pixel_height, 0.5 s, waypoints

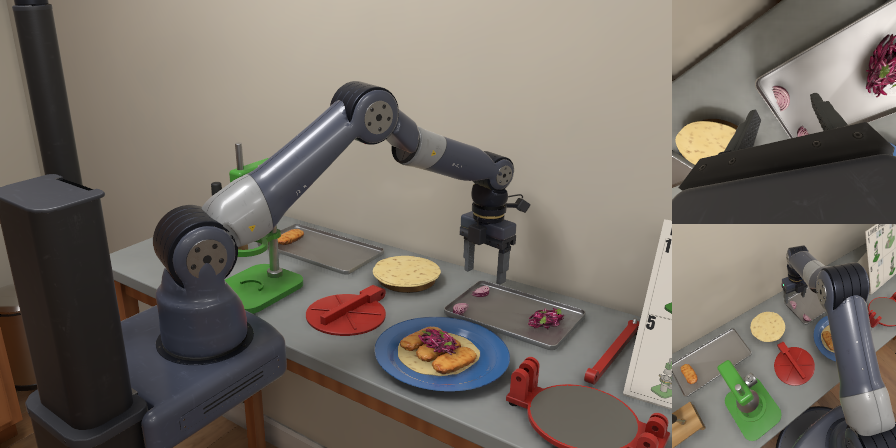R 303 630 1281, 0 100 -1, 64 0 -77, 75. Base. Camera 690, -1 37 93, 100 2 0

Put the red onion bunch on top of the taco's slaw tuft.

R484270059501500500494 B500501500
